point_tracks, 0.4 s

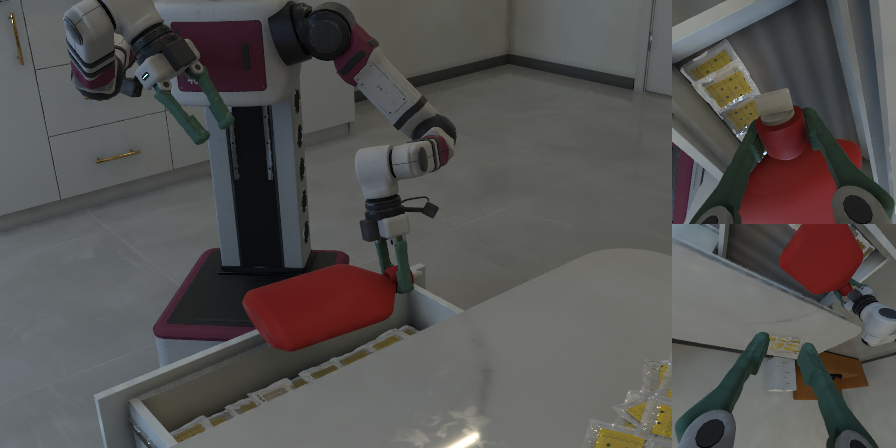R -181 -143 1186, 56 82 13, 58 -50 64, 36. L 108 102 1454, 18 97 18, 40 9 -91, 42. Camera 1151, -5 -91 -41
0: (160.8, 54.2, 1.171)
1: (196.5, 132.4, 1.168)
2: (222.8, 116.0, 1.204)
10: (384.4, 214.9, 1.432)
11: (404.5, 283.3, 1.426)
12: (388.2, 277.8, 1.482)

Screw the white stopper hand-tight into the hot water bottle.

0: (160.7, 54.0, 1.171)
1: (196.4, 132.3, 1.168)
2: (222.6, 115.9, 1.204)
10: (398.6, 242.4, 1.434)
11: (419.7, 308.9, 1.440)
12: (401.4, 303.6, 1.484)
